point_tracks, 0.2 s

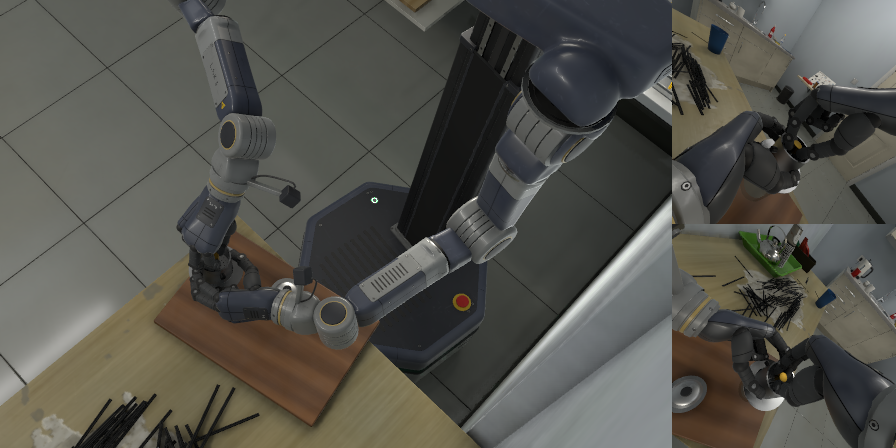R -202 52 1313, -9 45 89, -55 72 -42, 7, tips 15 36 124, 24 56 126, 6 59 125, -10 42 56, -22 41 51. L -202 69 1333, -50 -61 61, 86 -41 29, 50, tips 15 -15 124, 24 -80 126, 6 -80 125, -10 -43 56, -22 -42 51. Base. Camera 1363, 9 -45 -89
0: (210.8, 221.8, 1.206)
1: (219.3, 248.3, 1.318)
2: (209.6, 260.1, 1.307)
3: (0.015, 0.036, 0.124)
4: (0.024, 0.056, 0.126)
5: (0.006, 0.059, 0.125)
6: (-0.010, 0.042, 0.056)
7: (-0.022, 0.041, 0.051)
10: (246.5, 311.5, 1.260)
11: (234.5, 254.7, 1.344)
12: (197.0, 272.4, 1.323)
13: (0.015, -0.015, 0.124)
14: (0.024, -0.080, 0.126)
15: (0.006, -0.080, 0.125)
16: (-0.010, -0.043, 0.056)
17: (-0.022, -0.042, 0.051)
base: (0.000, 0.000, 0.000)

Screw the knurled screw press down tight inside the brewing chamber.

0: (209.6, 222.3, 1.206)
1: (218.8, 251.9, 1.316)
2: (208.0, 257.1, 1.310)
3: (0.017, 0.048, 0.120)
4: (0.023, 0.050, 0.123)
5: (0.006, 0.053, 0.122)
6: (-0.010, 0.043, 0.056)
7: (-0.021, 0.041, 0.051)
10: (247.2, 312.2, 1.259)
11: (231.0, 257.3, 1.341)
12: (201.5, 271.4, 1.325)
13: (0.016, -0.034, 0.120)
14: (0.023, -0.068, 0.124)
15: (0.006, -0.070, 0.123)
16: (-0.011, -0.042, 0.056)
17: (-0.021, -0.042, 0.051)
